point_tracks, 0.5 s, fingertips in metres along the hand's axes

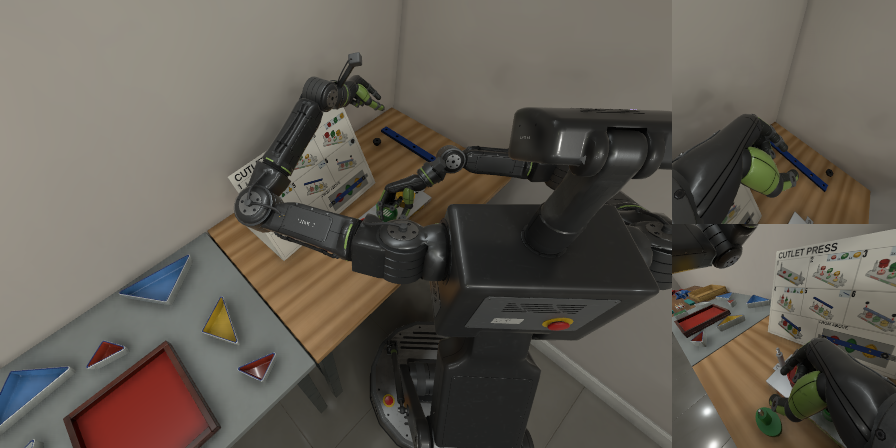R 151 -15 936, -26 95 18, -91 -30 27, 19, tips 15 23 124, 15 70 126, 6 44 74, -10 40 66, -21 40 59. L 116 -335 922, 80 26 54, 12 81 -58, 18, tips 15 -24 124, 15 -70 126, 7 -44 74, -10 -40 66, -21 -39 59. Base. Camera 886, -6 -58 -81
0: (401.9, 175.3, 0.914)
1: (396.0, 219.5, 0.931)
2: (382.6, 215.4, 0.942)
3 thumb: (0.015, 0.023, 0.124)
4 index: (0.015, 0.070, 0.126)
5 middle: (0.006, 0.044, 0.074)
6 ring: (-0.010, 0.040, 0.066)
7 little: (-0.021, 0.040, 0.059)
10: (342.8, 78.6, 0.857)
11: (378.6, 104.6, 0.911)
12: (376.0, 96.3, 0.933)
13 thumb: (0.015, -0.024, 0.124)
14 index: (0.015, -0.070, 0.126)
15 middle: (0.007, -0.044, 0.074)
16 ring: (-0.010, -0.040, 0.066)
17 little: (-0.021, -0.039, 0.059)
base: (0.000, 0.000, 0.000)

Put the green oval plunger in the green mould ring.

0: (402.8, 189.8, 0.948)
1: (402.5, 232.5, 0.965)
2: (388.8, 230.1, 0.972)
5 middle: (0.007, 0.044, 0.074)
6 ring: (-0.010, 0.041, 0.065)
10: (342.8, 78.7, 0.857)
11: (378.6, 104.7, 0.911)
12: (375.9, 96.5, 0.933)
13 thumb: (0.016, -0.025, 0.124)
14 index: (0.016, -0.070, 0.126)
15 middle: (0.007, -0.044, 0.075)
17 little: (-0.022, -0.040, 0.059)
